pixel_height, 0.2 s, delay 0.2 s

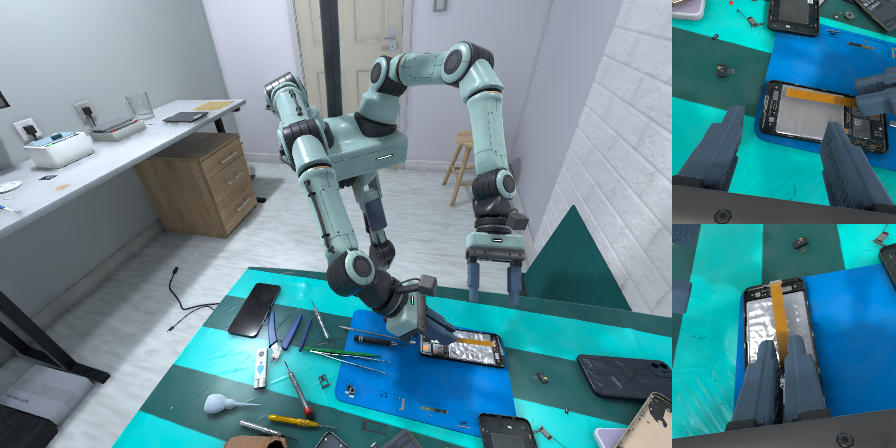R 160 519 347, 76 64 -13, -20 5 -98, 10. L 260 487 396, -17 65 -74, -98 -1 21, 60. Camera 570, -5 58 81, 100 9 0

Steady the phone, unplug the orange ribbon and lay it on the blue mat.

R427344056500527500498 L492297084500500500500
